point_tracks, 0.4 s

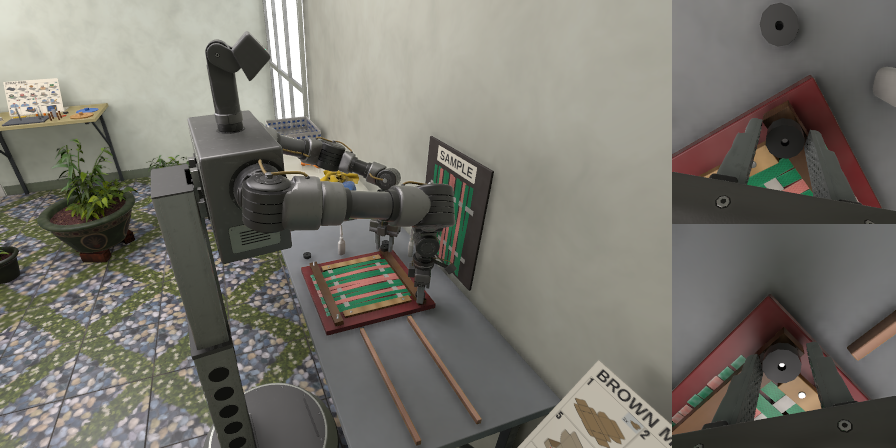R 278 233 1277, 3 86 51, -22 50 -84, 42. L 190 91 1520, 3 86 51, 90 20 -39, 41. Base. Camera 908, -3 -86 -51
0: (422.5, 264.1, 1.216)
1: (419.6, 287.4, 1.303)
2: (418.9, 299.7, 1.251)
10: (384.4, 219.7, 1.460)
11: (390.6, 247.9, 1.508)
12: (375.9, 244.4, 1.532)
base: (0.000, 0.000, 0.000)

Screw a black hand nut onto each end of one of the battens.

0: (422.6, 264.0, 1.215)
1: (418.3, 289.1, 1.294)
2: (420.5, 297.6, 1.258)
10: (384.3, 219.7, 1.460)
11: (388.6, 246.8, 1.516)
12: (377.9, 245.5, 1.526)
